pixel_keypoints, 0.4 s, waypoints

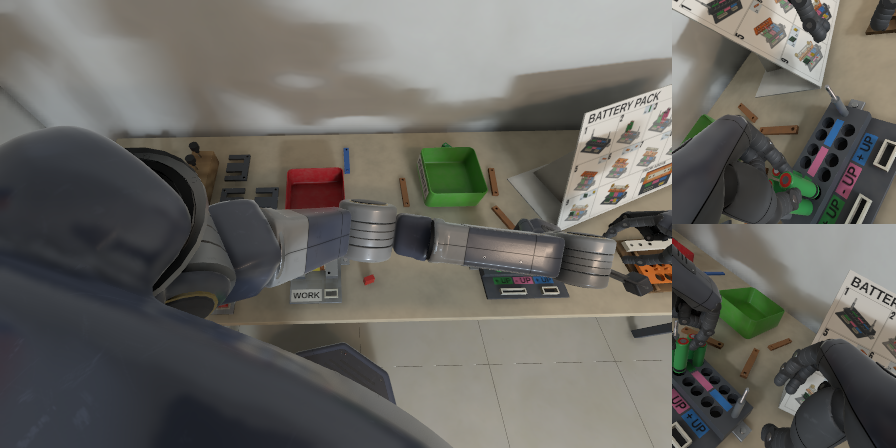R 573 44 587, -31 36 88, -36 -90 24, 40, tips 15 19 125, 24 74 126, 6 74 125, -10 40 66, -21 39 60. L 406 70 631, 0 49 87, -48 76 -43, 5, tips 15 -32 124, 16 -59 126, 7 -45 63, -10 -43 56, -22 -42 51. Base. Head 34 60. Camera 1526, 0 -49 -87

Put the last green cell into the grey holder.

R862498500791549501775513499t500500500i500499500m500500500r500500500l501500500 L720507506684552508685542503t501486496i502514495m500500500r500500500l501501500 B500500500 E500500
